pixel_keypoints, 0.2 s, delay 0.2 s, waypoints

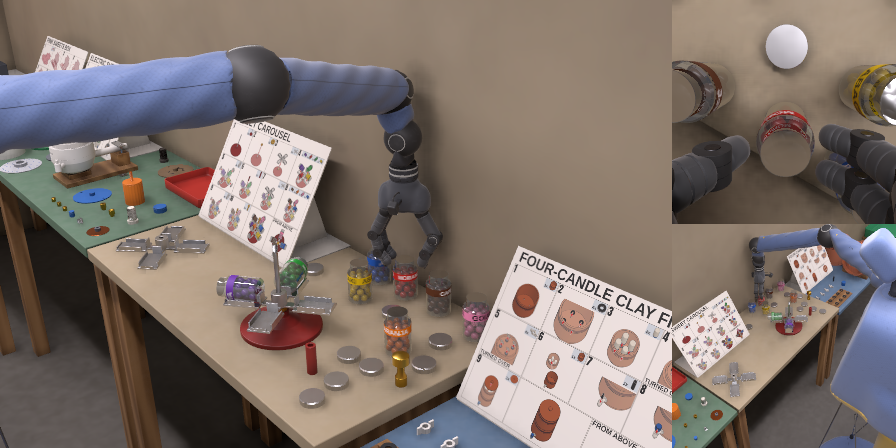R 147 68 1787, 5 91 41, -91 -13 40, 53, tips 0 -38 177, 15 37 178, -15 37 178. Base. Camera 899, -5 -91 -41

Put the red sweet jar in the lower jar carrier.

R568473501584555501552546501t500500500i500501500m500500500 B500500500
